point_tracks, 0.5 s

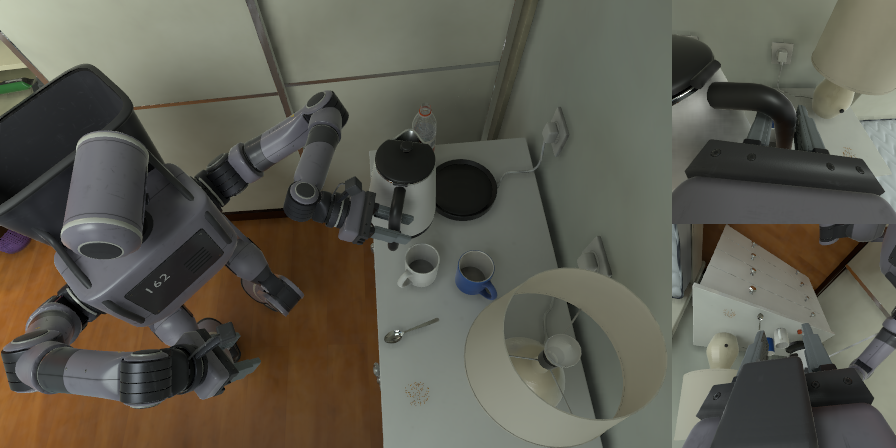R -166 225 777, 41 10 91, -68 -63 38, 50. L 134 10 873, 96 26 14, -19 91 -38, 31. Camera 1843, -13 -45 -88
0: (191.9, 364.7, 0.668)
1: (252.2, 367.0, 0.763)
2: (228.4, 337.5, 0.790)
10: (345.0, 212.3, 0.855)
11: (401.6, 240.2, 0.863)
12: (405.0, 216.3, 0.882)

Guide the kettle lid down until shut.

0: (191.3, 364.6, 0.668)
1: (251.8, 367.0, 0.763)
2: (227.9, 337.4, 0.789)
10: (394.1, 198.2, 0.894)
11: (449.7, 210.0, 0.913)
12: (449.1, 201.0, 0.921)
